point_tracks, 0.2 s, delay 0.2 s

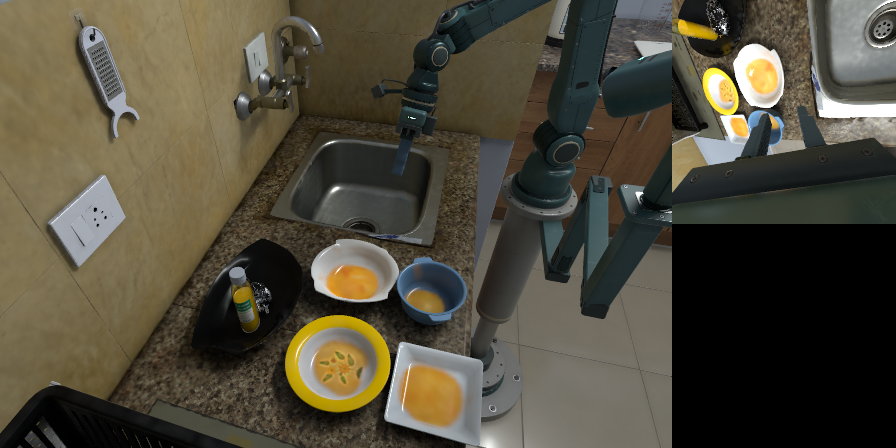R 131 -119 877, -22 90 38, 24 -33 91, 37. Camera 1589, -2 -73 -68
0: (415.2, 107.1, 0.831)
1: (396.8, 168.3, 0.851)
2: (399.9, 162.5, 0.903)

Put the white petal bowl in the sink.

0: (402.7, 141.3, 0.904)
1: (383.2, 195.6, 0.899)
2: (389.9, 195.1, 0.952)
